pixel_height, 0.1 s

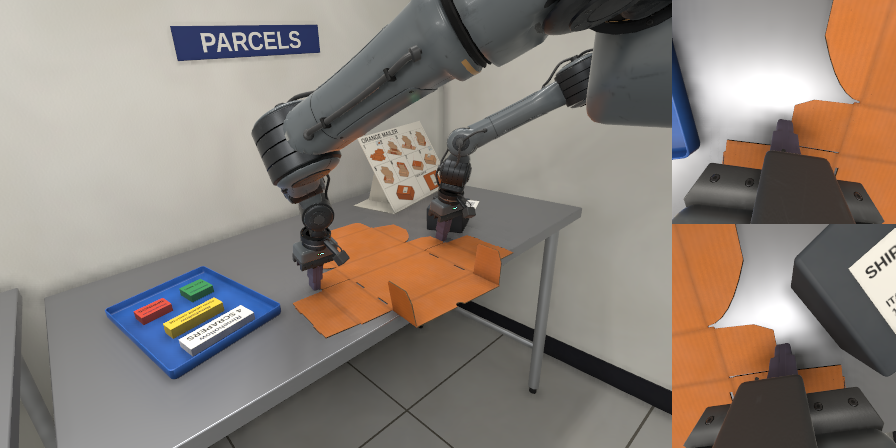R 271 475 1053, -12 97 21, 86 -1 52, 0. L -95 475 832, -13 97 20, 85 1 52, 0. Base. Camera 490, -3 36 93, 100 9 0

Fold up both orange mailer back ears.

R439233023500500501500 L315278024501500499500 B500500500
